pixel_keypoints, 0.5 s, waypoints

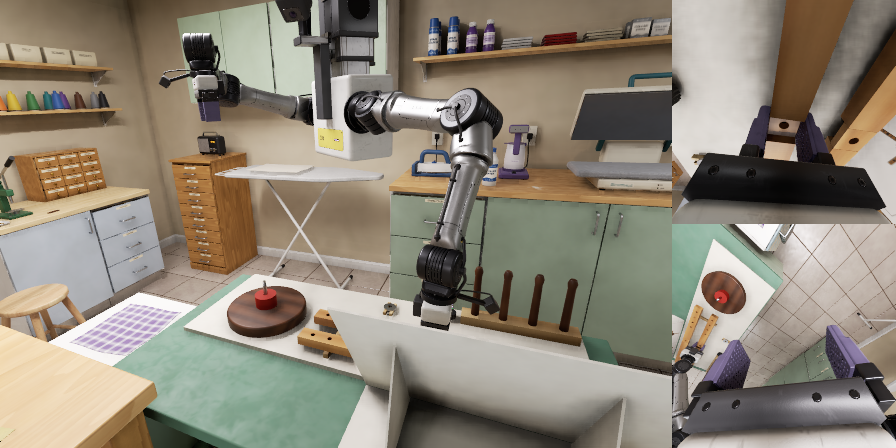R -355 -303 989, 4 94 33, -45 -27 85, 94. L 211 244 739, 4 94 33, -40 32 -86, 34. Base. Camera 520, -4 -94 -33

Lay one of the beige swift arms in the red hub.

R367270500 L601582491597666500600651483 B500500500
